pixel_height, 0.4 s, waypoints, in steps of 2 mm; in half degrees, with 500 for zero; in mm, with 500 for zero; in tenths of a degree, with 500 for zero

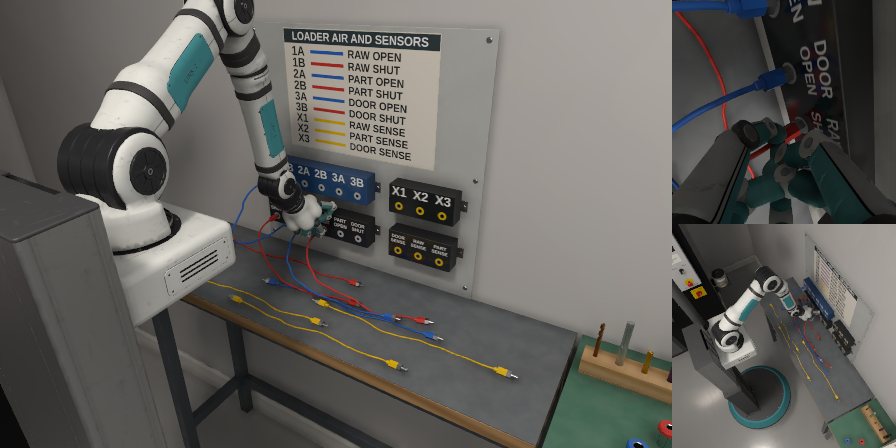R -76 642 1203, 31 79 53, 95 -19 -26, 16, tips 0 -10 146, -14 4 120, 15 22 108, -9 5 148, 20 7 92. Base. Camera 1646, -2 46 89, 100 4 0

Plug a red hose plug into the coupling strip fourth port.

R316228503501501499504t500525484i499501498m500500500r506484490l500500502 B500500500
